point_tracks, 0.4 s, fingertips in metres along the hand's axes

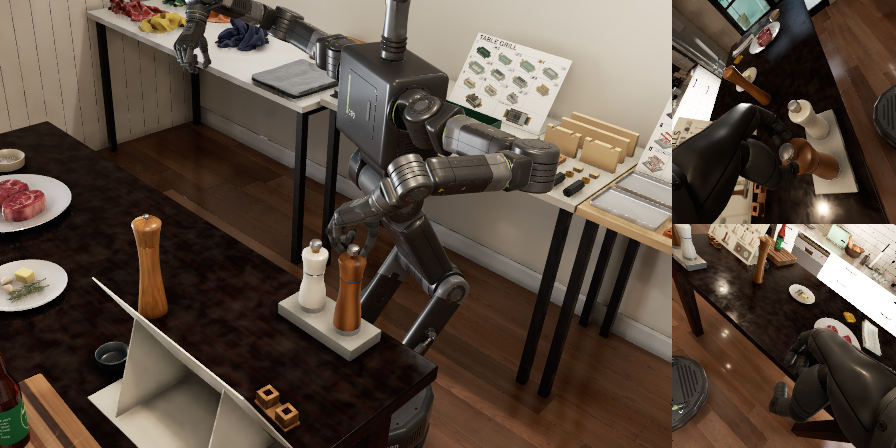R -382 -429 2103, 17 89 42, -41 45 -79, 15, tips 17 26 107, 18 68 107, 6 44 74, -10 40 66, -21 39 60. L 35 48 1499, -7 85 52, 89 28 -35, 32, tips 15 -23 124, 24 -70 126, 6 -70 125, -10 -40 66, -22 -39 59. Base. Camera 1056, 7 -85 -52
0: (189.1, 28.7, 2.052)
1: (203.1, 69.4, 2.117)
2: (196.2, 73.0, 2.089)
3 thumb: (0.017, 0.026, 0.107)
4 index: (0.018, 0.068, 0.107)
5 middle: (0.006, 0.044, 0.074)
6 ring: (-0.010, 0.040, 0.066)
7 little: (-0.021, 0.039, 0.060)
10: (357.3, 195.0, 1.437)
11: (364.0, 250.7, 1.490)
12: (340.9, 243.3, 1.508)
13 thumb: (0.015, -0.023, 0.124)
14 index: (0.024, -0.070, 0.126)
15 middle: (0.006, -0.070, 0.125)
16 ring: (-0.010, -0.040, 0.066)
17 little: (-0.022, -0.039, 0.059)
base: (0.000, 0.000, 0.000)

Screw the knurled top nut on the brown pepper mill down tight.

0: (189.7, 28.4, 2.053)
1: (203.7, 69.2, 2.118)
2: (196.7, 72.8, 2.090)
7 little: (-0.021, 0.039, 0.059)
10: (358.2, 194.6, 1.438)
11: (365.0, 245.3, 1.507)
12: (340.7, 247.6, 1.493)
13 thumb: (0.016, -0.023, 0.124)
17 little: (-0.021, -0.039, 0.059)
